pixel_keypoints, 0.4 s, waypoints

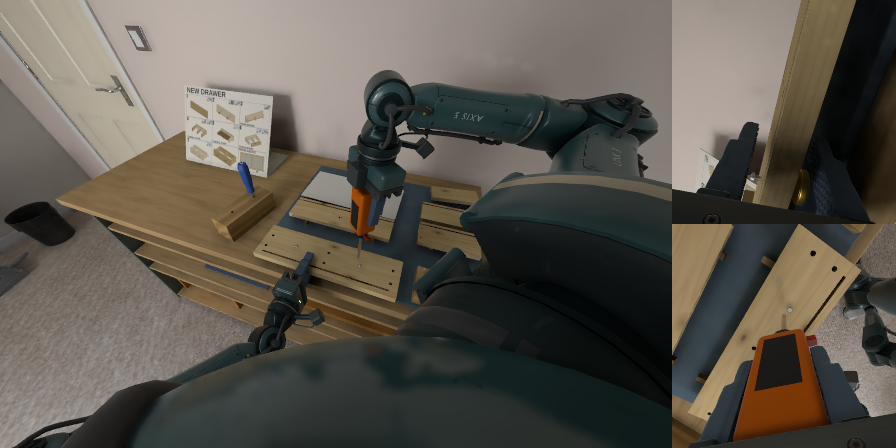R 62 -25 465, -5 71 70, 43 65 -63, 42. L -69 102 605, 35 -67 65, 1 70 72, 41. Base. Head -40 46. Camera 549, 0 -69 -72

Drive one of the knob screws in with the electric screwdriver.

R539399497523469492536492505 L451617499473559477473553524 B500500500
